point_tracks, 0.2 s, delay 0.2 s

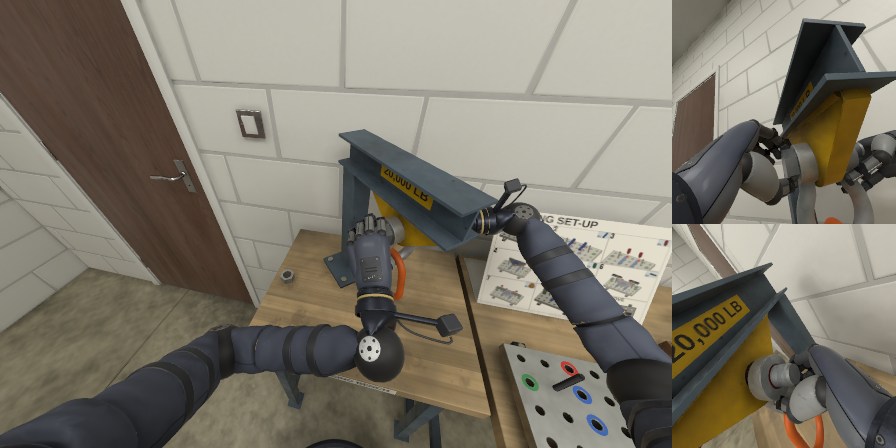R 179 19 527, -85 51 -10, -43 -58 69, 17, tips 12 31 123, 20 63 124, 4 64 126, -12 65 122, -28 63 110. L 96 22 469, 25 -32 91, 26 93 26, 34, tips 14 -22 124, 21 -71 125, 4 -70 125, -13 -65 122, -27 -67 109. Base. Camera 645, 0 -76 -64
0: (451.9, 205.4, 0.539)
1: (416.5, 236.0, 0.514)
2: (405.9, 226.4, 0.540)
3: (0.012, 0.031, 0.123)
4: (0.020, 0.063, 0.124)
5: (0.004, 0.064, 0.126)
6: (-0.012, 0.065, 0.122)
7: (-0.028, 0.063, 0.110)
10: (376.0, 260.4, 0.359)
11: (383.3, 244.9, 0.476)
12: (378.0, 221.3, 0.462)
13: (0.014, -0.022, 0.124)
14: (0.021, -0.071, 0.125)
15: (0.004, -0.070, 0.125)
16: (-0.013, -0.065, 0.122)
17: (-0.027, -0.067, 0.109)
base: (0.000, 0.000, 0.000)

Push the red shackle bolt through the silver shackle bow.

0: (452.2, 205.3, 0.538)
1: (415.2, 234.6, 0.516)
2: (407.6, 227.7, 0.535)
3: (0.012, 0.030, 0.123)
4: (0.019, 0.063, 0.124)
5: (0.004, 0.065, 0.126)
6: (-0.012, 0.066, 0.122)
7: (-0.028, 0.064, 0.110)
10: (377.2, 256.1, 0.357)
11: (384.7, 241.5, 0.472)
12: (380.2, 224.2, 0.464)
13: (0.021, -0.061, 0.108)
14: (0.020, -0.047, 0.117)
15: (0.005, -0.059, 0.122)
